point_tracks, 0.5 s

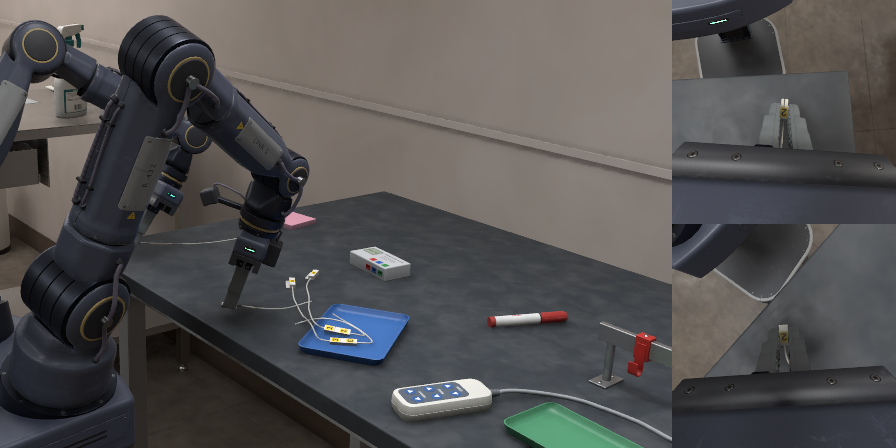R -163 117 1422, -35 89 28, 3 -29 96, 9. L -381 26 1689, -49 87 -4, -53 -26 80, 9. Camera 568, 4 -96 -29
0: (256.2, 229.5, 1.389)
1: (229.7, 300.9, 1.408)
2: (232.3, 294.1, 1.437)
10: (162.8, 181.2, 1.694)
11: (127.9, 234.9, 1.701)
12: (133.4, 239.1, 1.678)

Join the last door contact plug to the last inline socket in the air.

0: (272.1, 210.6, 1.395)
1: (228.6, 273.1, 1.412)
2: (232.6, 270.8, 1.432)
10: (163.9, 157.5, 1.673)
11: (145.1, 220.0, 1.664)
12: (149.3, 220.1, 1.648)
